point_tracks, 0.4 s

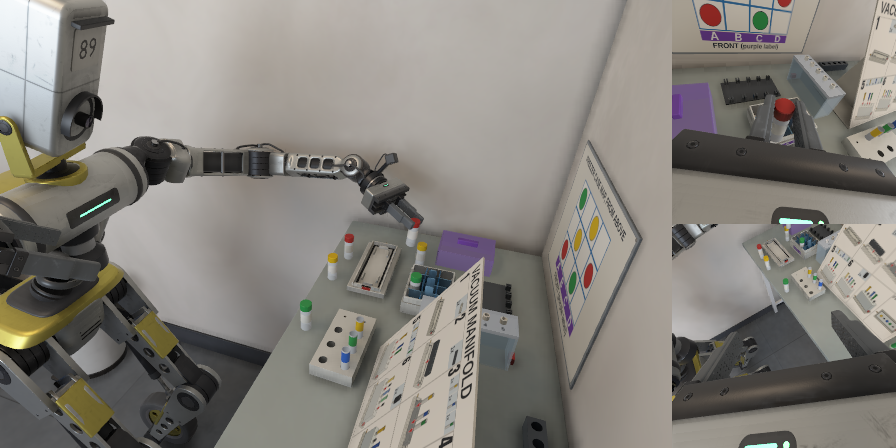R -317 33 500, 54 24 80, 75 29 -59, 110. L 180 -7 991, 63 64 -44, -74 31 -59, 23. Base. Camera 658, 3 -86 -51
0: (-69.6, 227.2, 0.403)
1: (45.2, 233.7, 0.539)
2: (86.8, 270.8, 0.461)
10: (377.9, 188.7, 1.044)
11: (406.6, 223.1, 0.978)
12: (418.4, 217.3, 1.004)
base: (0.000, 0.000, 0.000)

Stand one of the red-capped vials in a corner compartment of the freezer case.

10: (379.0, 194.2, 1.058)
11: (408.4, 226.5, 0.989)
12: (419.0, 221.3, 1.011)
